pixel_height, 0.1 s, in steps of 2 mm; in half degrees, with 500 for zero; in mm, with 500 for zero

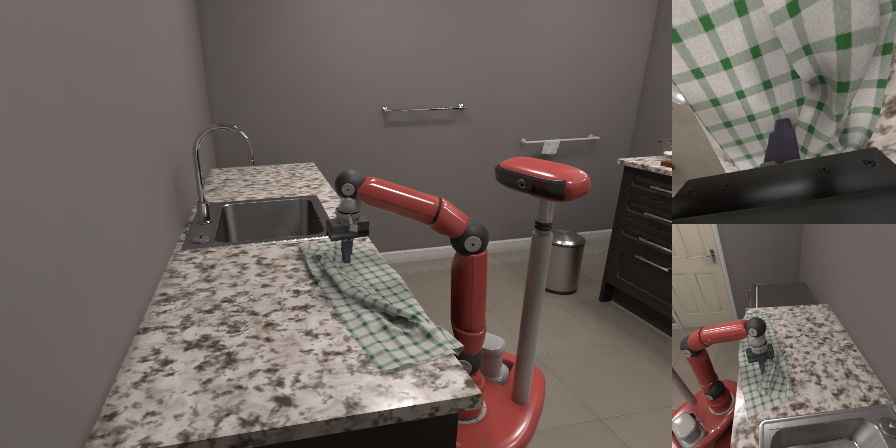R 15 490 1117, -5 99 13, -94 -1 -35, 0. Camera 1415, -1 33 94, 100 3 0

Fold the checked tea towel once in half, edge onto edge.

R348257462501502499500
